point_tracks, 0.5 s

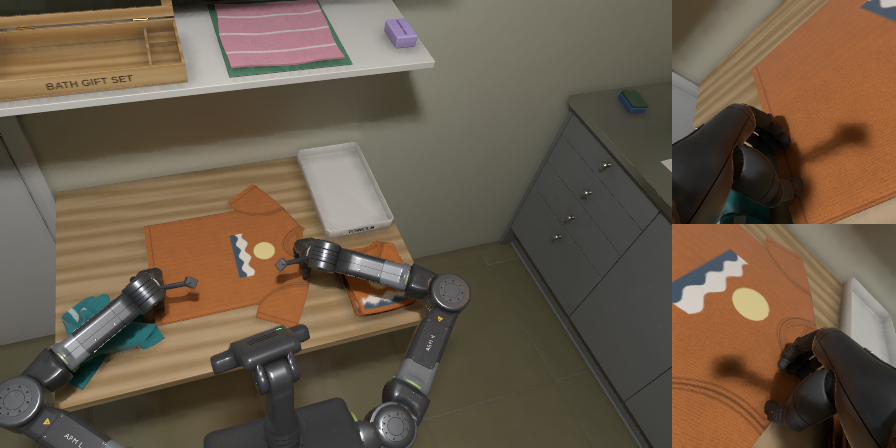R -93 122 1482, -10 63 77, -31 -76 57, 42, tips 15 19 124, 21 75 125, 4 76 125, -12 76 122, -28 78 109. L -455 191 1382, -9 63 77, 31 75 -58, 41, tips 15 -18 125, 21 -75 126, 4 -75 125, -12 -76 122, -28 -78 109. Base. Camera 1244, 9 -63 -77
0: (303.7, 241.0, 1.389)
1: (304.6, 276.0, 1.464)
2: (298.5, 258.1, 1.500)
3: (0.015, 0.019, 0.124)
4: (0.021, 0.075, 0.125)
5: (0.004, 0.076, 0.125)
6: (-0.012, 0.076, 0.122)
7: (-0.028, 0.078, 0.109)
10: (150.8, 271.1, 1.289)
11: (160.6, 307.0, 1.364)
12: (157.7, 287.2, 1.400)
13: (0.015, -0.018, 0.125)
14: (0.021, -0.075, 0.126)
15: (0.004, -0.075, 0.125)
16: (-0.012, -0.076, 0.122)
17: (-0.028, -0.078, 0.109)
base: (0.000, 0.000, 0.000)

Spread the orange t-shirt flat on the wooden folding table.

0: (303.5, 240.8, 1.389)
1: (304.4, 275.9, 1.464)
2: (298.4, 258.1, 1.499)
10: (150.9, 270.9, 1.289)
11: (160.6, 307.1, 1.364)
12: (157.7, 287.2, 1.400)
14: (0.021, -0.076, 0.125)
15: (0.003, -0.076, 0.125)
